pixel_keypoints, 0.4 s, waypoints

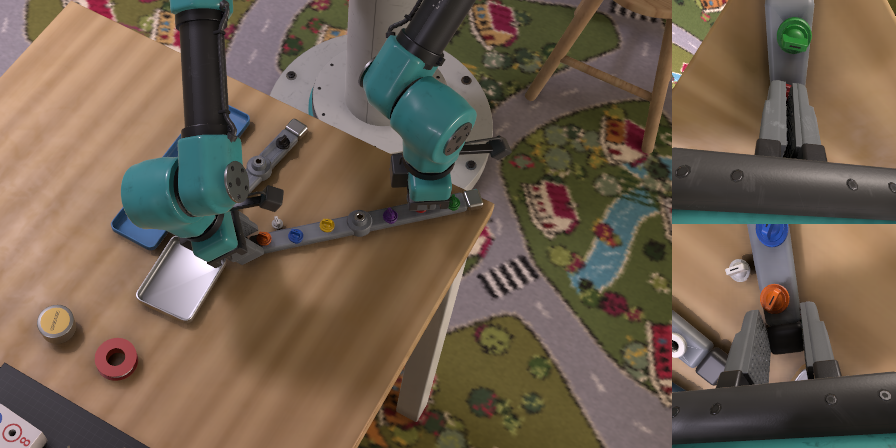R -125 25 1458, 47 33 82, 25 84 -48, 27. L 120 -35 1484, -2 50 87, 6 87 -49, 3. Camera 1301, 2 -50 -87

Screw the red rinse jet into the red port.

R359481500407516495410535504 L592390501580468502588456499
